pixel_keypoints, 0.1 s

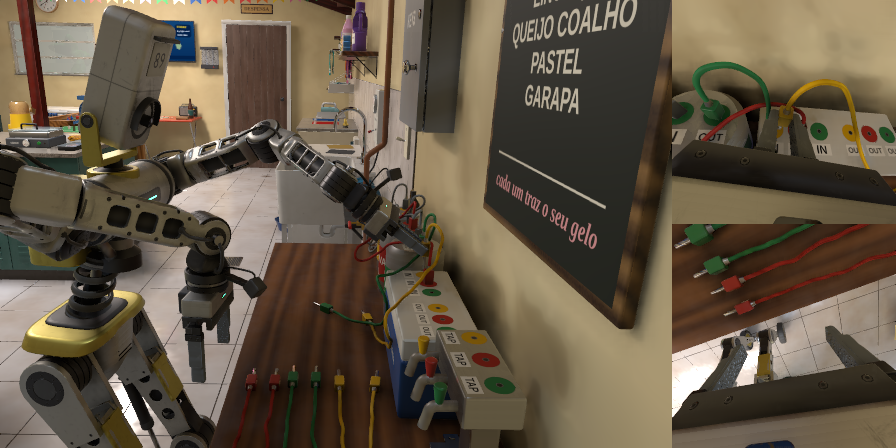R -204 214 850, -2 96 28, -11 28 -95, 110. L 172 46 1047, 80 60 6, -15 29 -94, 17. Base. Camera 553, 2 -96 -28

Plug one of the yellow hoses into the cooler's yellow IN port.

R372592500 L538480506585533514585529499 B500500500
